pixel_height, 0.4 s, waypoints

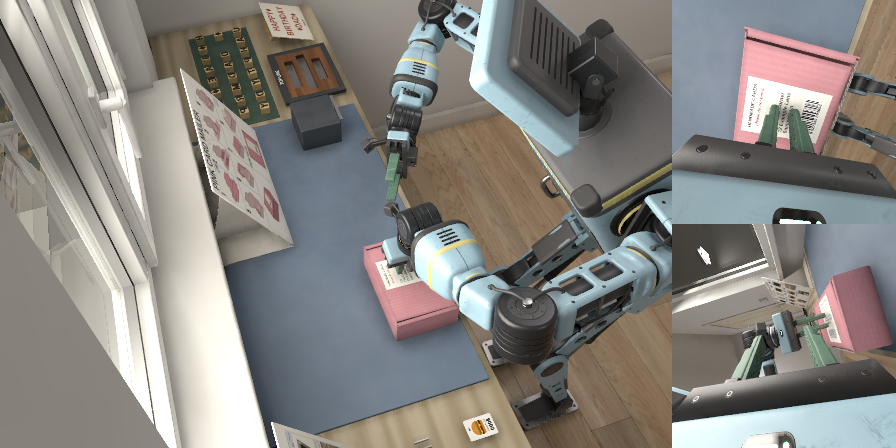R 76 1147 1004, -21 4 -98, 5 100 3, 55. L 100 1238 849, -9 98 19, 95 3 30, 16. Base. Camera 1326, -3 79 62, 100 4 0

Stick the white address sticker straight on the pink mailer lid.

R390186180500500500499 L401261083501500500532 B500500500
